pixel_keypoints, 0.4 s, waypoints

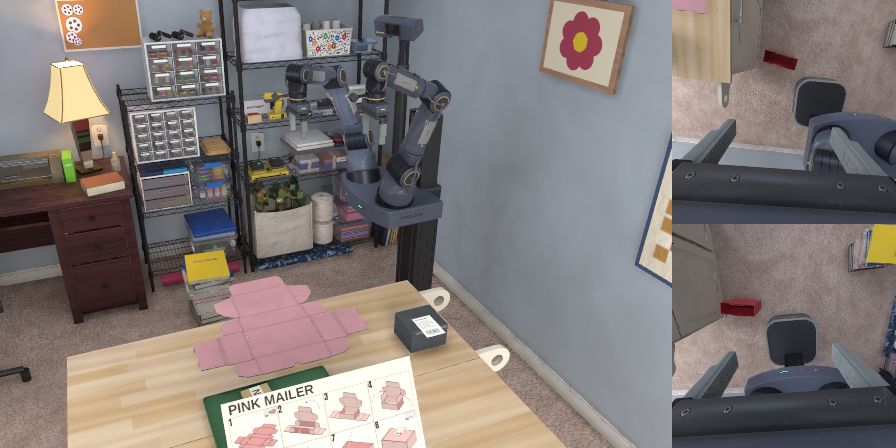R -145 -356 2268, -1 89 46, -42 -42 81, 110. L 130 -305 2024, -1 89 46, -42 -42 81, 110. Base. Camera 1120, 1 -89 -46

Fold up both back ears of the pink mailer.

R460316501467369501455354501 L537316501 B550467549
